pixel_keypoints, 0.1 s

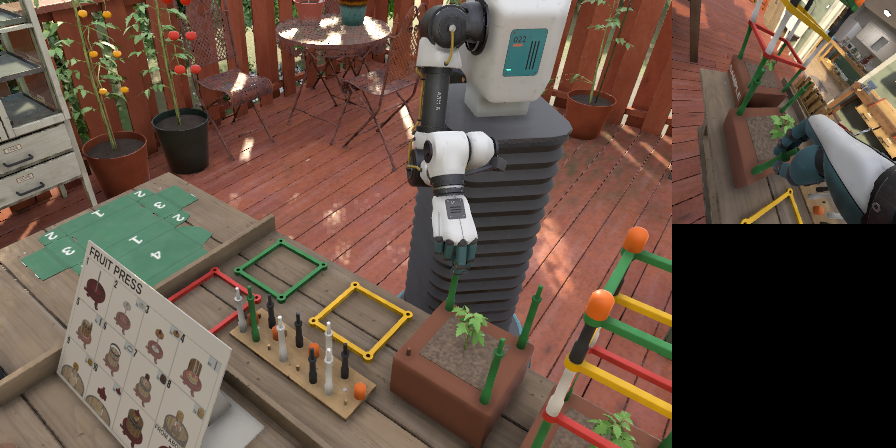R 237 79 971, 3 83 55, 9 55 -83, 6, tips 15 35 125, 24 56 126, 6 57 126, -10 43 56, -22 41 51. Base. Camera 869, 0 -81 -59

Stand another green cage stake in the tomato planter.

R627481500618552503622567497t500496500i500504500m500504500r500500500l501500501 B500500500
